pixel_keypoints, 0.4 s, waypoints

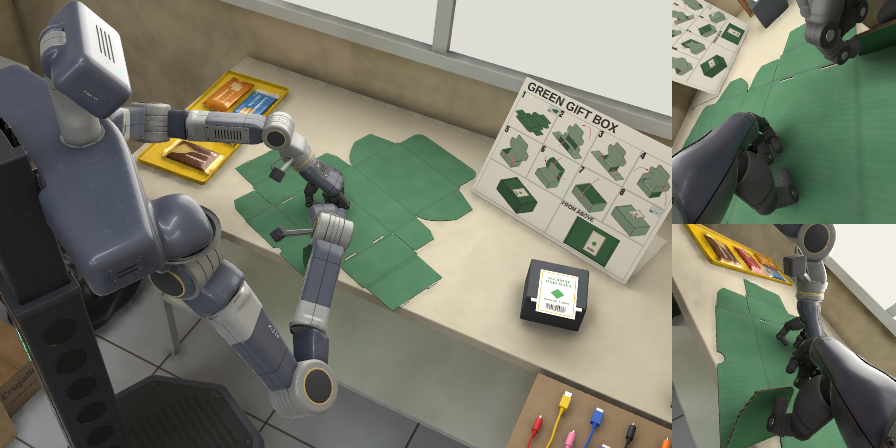R -38 35 1677, -3 54 84, -8 -84 54, 20, tips 17 23 106, 17 71 107, 6 43 74, -10 40 66, -22 39 59. L -23 -29 1825, 0 71 71, -96 -19 18, 11, tips 16 -28 102, 18 -65 103, 6 -43 73, -10 -41 65, -21 -40 58. Base. Camera 1263, 2 -71 -71

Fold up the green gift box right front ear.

R482500517480547521480527517t500500500i500500500m500500500r500500499l500500499 L488430506480484506496489505t501504504i499495504m500500499r500500499l500500500 B500500500
